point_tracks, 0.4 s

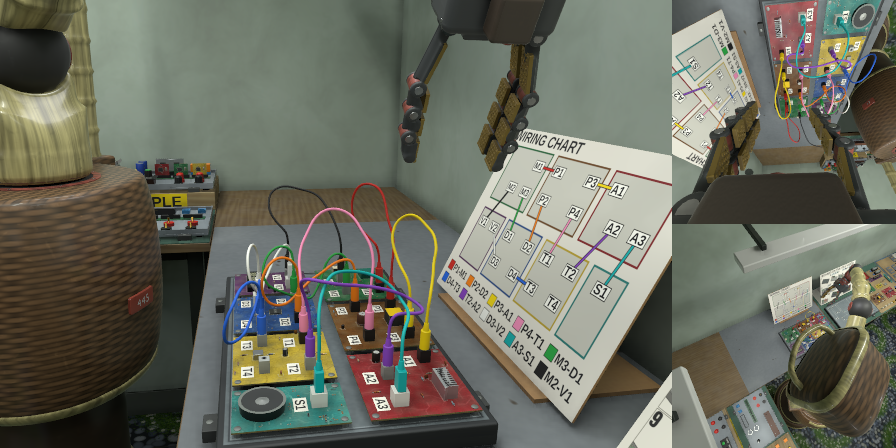R 114 -79 533, -9 69 72, -99 1 -13, 70. Base. Camera 1160, 1 -97 -26
0: (487.7, 23.5, 0.446)
1: (496.5, 141.7, 0.538)
2: (406.9, 140.9, 0.527)
base: (0.000, 0.000, 0.000)

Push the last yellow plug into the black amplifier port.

done
